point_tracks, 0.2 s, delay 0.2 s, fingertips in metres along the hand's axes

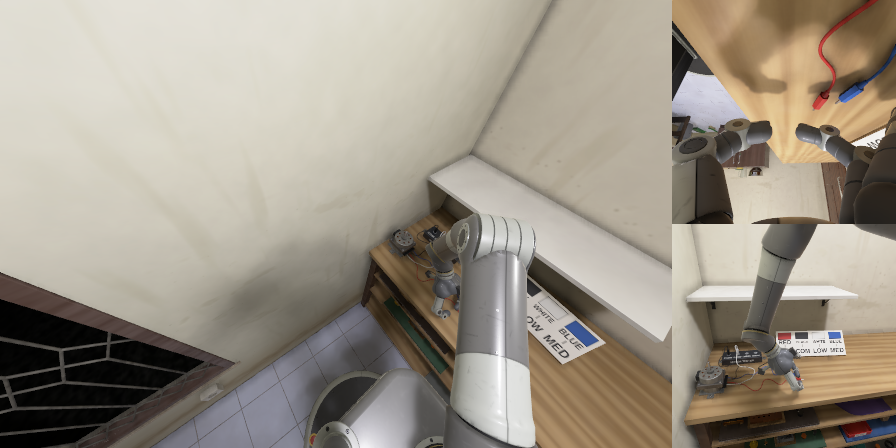R 458 345 881, 31 90 31, 88 -39 25, 26, tips 0 -26 158, 30 125 157, 0 24 160, -30 125 157. Base. Camera 954, 0 -62 -78
0: (446.7, 286.1, 0.844)
1: (446.9, 313.6, 0.876)
2: (455.7, 307.9, 0.887)
3 thumb: (0.000, -0.026, 0.158)
4 index: (0.030, 0.125, 0.157)
5 middle: (0.000, 0.024, 0.160)
6 ring: (-0.030, 0.125, 0.157)
base: (0.000, 0.000, 0.000)

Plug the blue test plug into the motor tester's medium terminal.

0: (458.4, 270.9, 0.866)
1: (458.3, 298.3, 0.898)
2: (467.0, 293.0, 0.908)
5 middle: (0.000, 0.023, 0.160)
6 ring: (-0.030, 0.124, 0.156)
